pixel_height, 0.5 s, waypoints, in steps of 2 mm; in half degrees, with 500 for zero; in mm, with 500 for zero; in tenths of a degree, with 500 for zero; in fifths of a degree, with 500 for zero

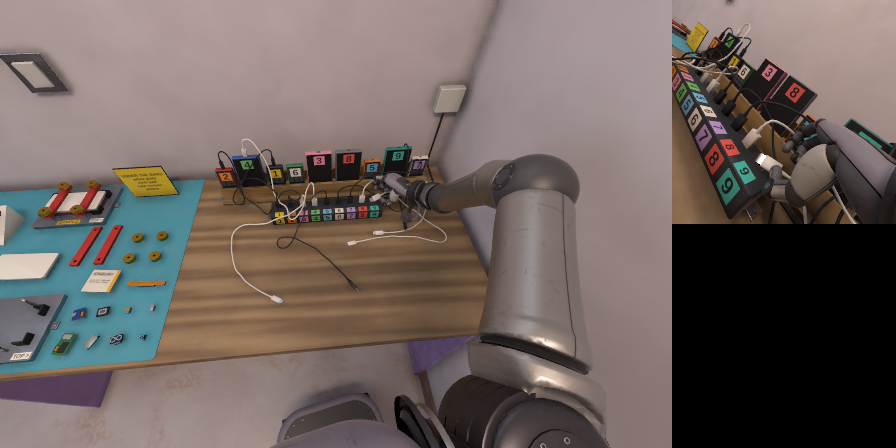R 119 581 543, -45 86 25, -46 -47 75, 12, tips 14 22 90, 15 56 92, 5 37 63, -8 33 55. Base. Head -15 53. Camera 1485, 0 80 60, 100 0 0

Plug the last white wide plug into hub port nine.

R376196446498499506501t500500500i499501500m500500500r500500500
